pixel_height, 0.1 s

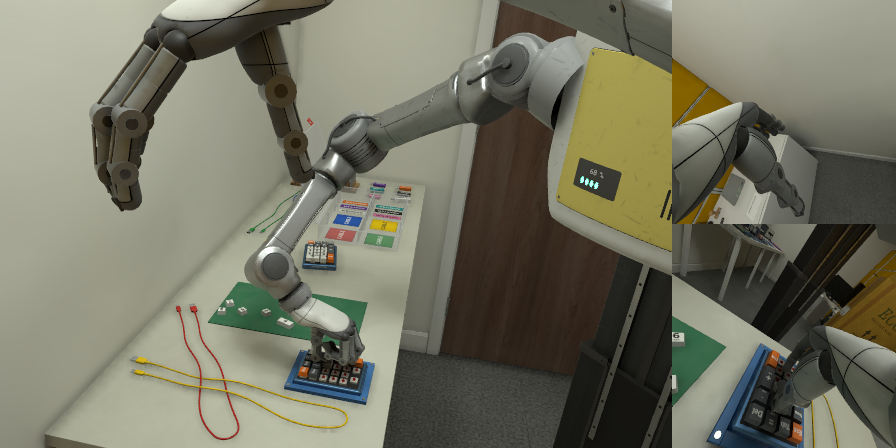R 46 665 873, 12 99 -4, 96 -13 -26, 6, tips 18 36 118, 18 70 124, 7 47 80, -11 44 71. L -73 120 361, 0 100 0, 87 0 49, 104, tips 9 10 133, 25 -112 135, 6 -113 135, -11 -113 131. Base. Camera 697, 3 39 92, 100 -7 0

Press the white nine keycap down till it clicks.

R336367021500500499506t498493506i500500500m500500500r500500499 L214169576500500500500 B500500500
